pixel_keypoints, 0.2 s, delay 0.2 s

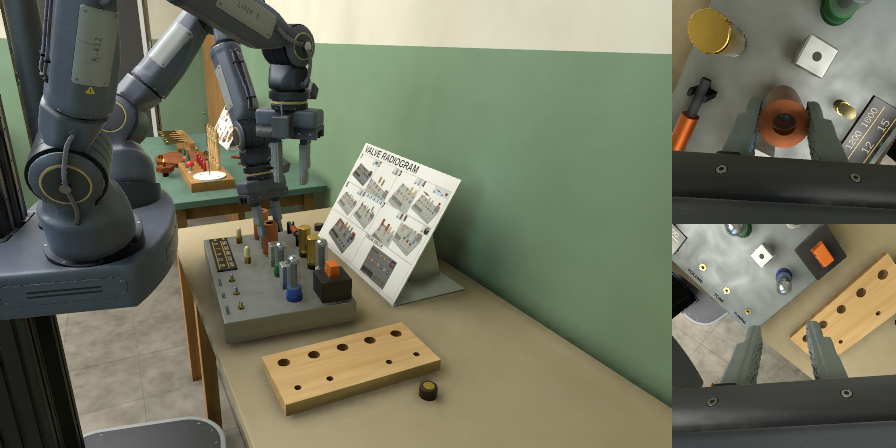R -81 -87 894, -1 94 35, 96 11 -26, 38. L -155 13 1157, 16 97 18, -72 24 -65, 37. Base. Camera 538, 1 -94 -35

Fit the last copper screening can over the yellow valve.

R453328500 L424438503426516506441508500 B500500500
